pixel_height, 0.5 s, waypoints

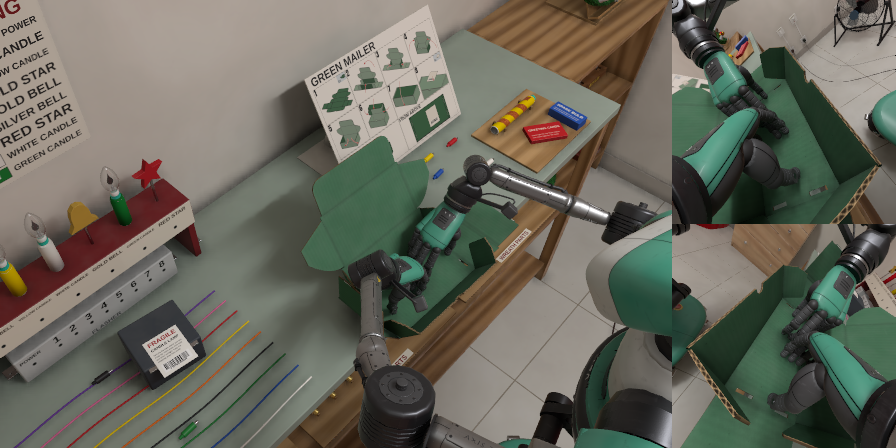R 215 1125 843, -1 100 1, -71 -1 -70, 62, tips 14 8 124, 22 84 125, 3 85 125, -13 86 122, -28 87 109. L 140 1125 747, -1 100 1, -69 0 -73, 56, tips 15 -11 124, 24 -81 125, 6 -82 125, -10 -40 66, -22 -39 59. Base. Camera 1142, 0 76 64, 100 0 0

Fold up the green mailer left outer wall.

R438258022500500497516t503489501i499511500m501514501r500510500l500509497 L403301003499500500501t501499500i500498501m500499500r500500500l500500500
